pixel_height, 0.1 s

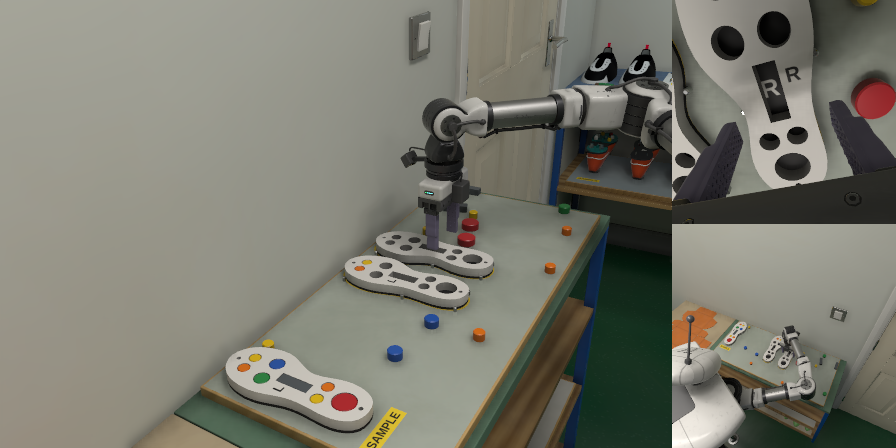R 173 550 1057, 1 100 0, 58 0 82, 70. Base. Camera 623, -2 44 90, 100 5 0

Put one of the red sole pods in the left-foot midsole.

R449221082500503500482 B500500500
